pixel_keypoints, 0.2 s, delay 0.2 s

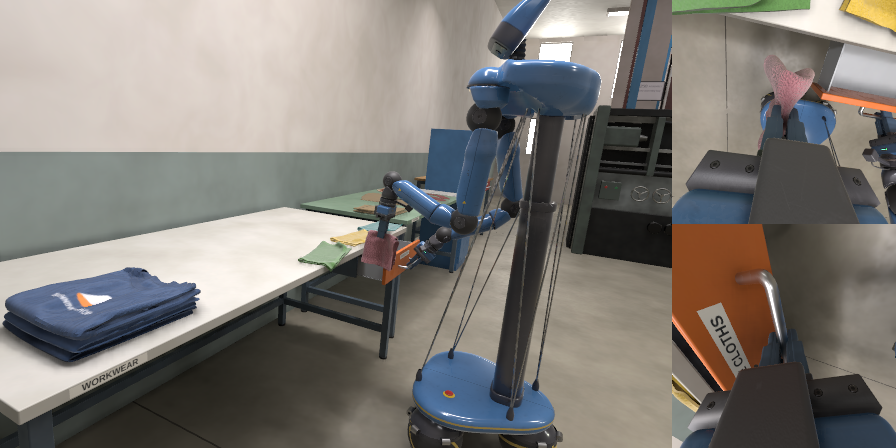R 360 197 1996, -60 66 44, 64 73 -22, 12. L 187 43 1692, -16 96 25, 47 -15 87, 9. Base. Camera 1266, 7 -98 -20

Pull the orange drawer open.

R597537493578560493581563494 L550472500546513497544514503 B500500500
